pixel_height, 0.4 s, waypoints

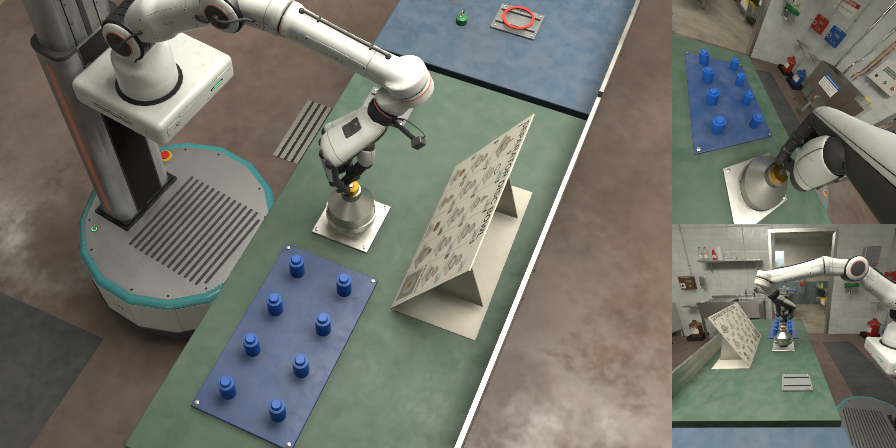R -8 1520 1117, 0 100 -3, -96 -1 -27, 0, tips 12 73 167, 25 74 176, 9 64 89, -15 60 80, -31 59 73. Base. Camera 1671, -2 83 56, 100 2 0

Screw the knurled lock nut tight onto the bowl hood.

R349184145502524499500t510490508i498501501m499498515r501496513l502496511 B500500500
